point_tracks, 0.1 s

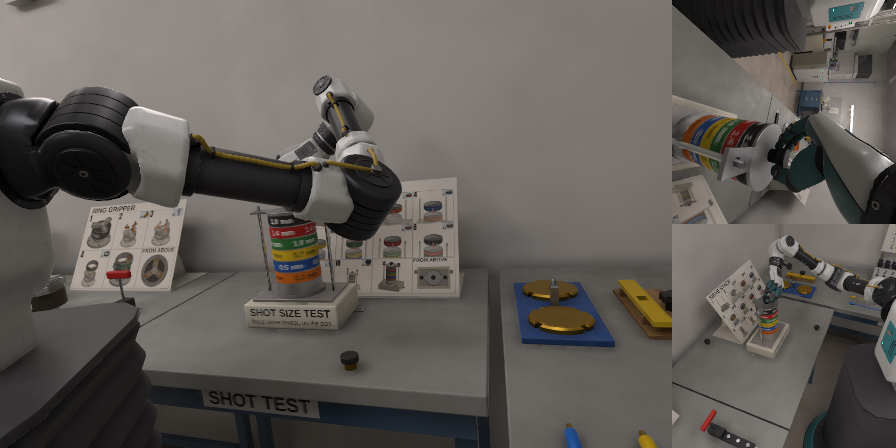R -100 -56 955, -29 65 70, -80 23 -55, 23, tips 15 27 124, 24 63 125, 6 67 125, -10 43 56, -22 42 51. Base. Camera 367, -11 -98 -17
0: (302.6, 155.6, 0.871)
1: (297.8, 195.3, 0.967)
2: (280.8, 199.3, 0.943)
3: (0.015, 0.027, 0.124)
4: (0.024, 0.063, 0.125)
5: (0.006, 0.067, 0.125)
6: (-0.010, 0.043, 0.056)
7: (-0.022, 0.042, 0.051)
base: (0.000, 0.000, 0.000)

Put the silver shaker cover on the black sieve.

0: (302.5, 155.3, 0.871)
1: (299.0, 194.8, 0.969)
2: (279.6, 199.3, 0.941)
3: (0.015, 0.023, 0.124)
4: (0.025, 0.067, 0.125)
5: (0.007, 0.071, 0.125)
6: (-0.010, 0.043, 0.055)
7: (-0.022, 0.041, 0.051)
